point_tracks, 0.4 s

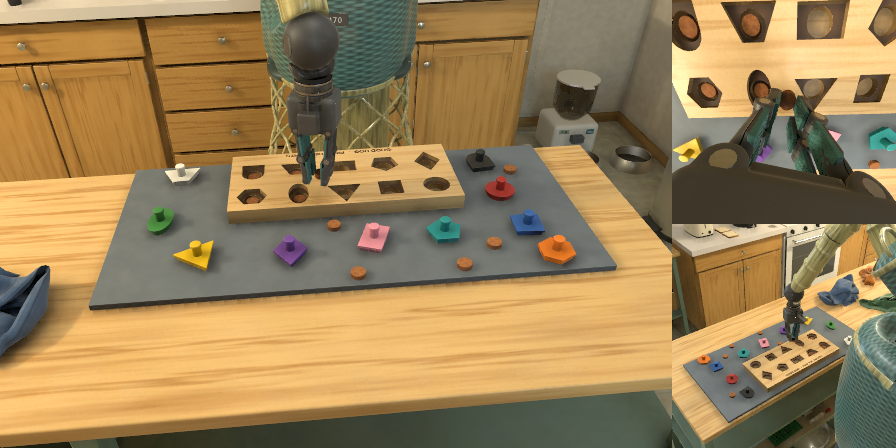R -32 -97 1042, 3 80 60, 97 12 -20, 20. Base. Camera 645, -2 -80 -60
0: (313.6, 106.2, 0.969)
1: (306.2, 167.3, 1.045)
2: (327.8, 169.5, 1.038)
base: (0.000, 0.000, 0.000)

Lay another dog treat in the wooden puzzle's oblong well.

0: (336.2, 96.8, 1.046)
1: (327.4, 155.0, 1.120)
2: (347.5, 155.3, 1.118)
